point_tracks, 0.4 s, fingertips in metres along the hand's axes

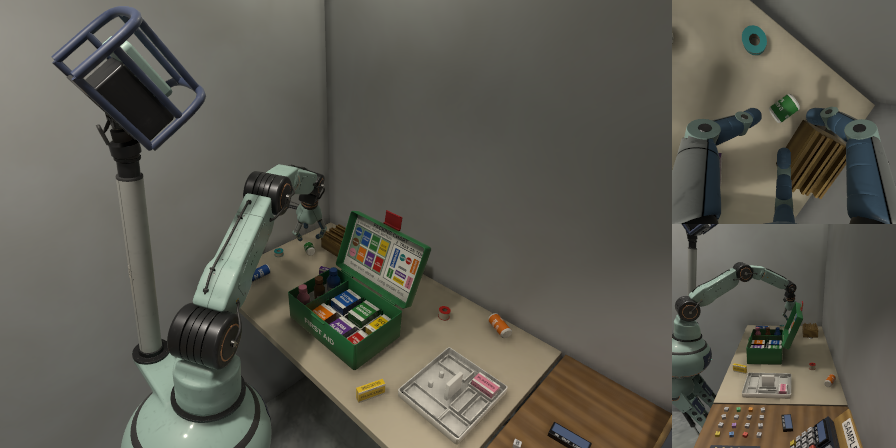R -104 33 1619, -8 68 73, 72 -47 52, 59, tips 0 -37 147, 32 19 147, -32 19 147. Base. Camera 962, -1 -86 -51
0: (308.3, 209.2, 1.532)
1: (299.1, 237.1, 1.599)
2: (314.9, 227.0, 1.640)
3 thumb: (0.000, -0.037, 0.147)
4 index: (0.032, 0.019, 0.147)
5 middle: (-0.032, 0.019, 0.147)
base: (0.000, 0.000, 0.000)

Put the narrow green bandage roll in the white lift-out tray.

0: (308.8, 212.6, 1.568)
1: (300.1, 239.6, 1.636)
2: (314.9, 229.0, 1.678)
4 index: (0.032, 0.019, 0.146)
5 middle: (-0.032, 0.018, 0.147)
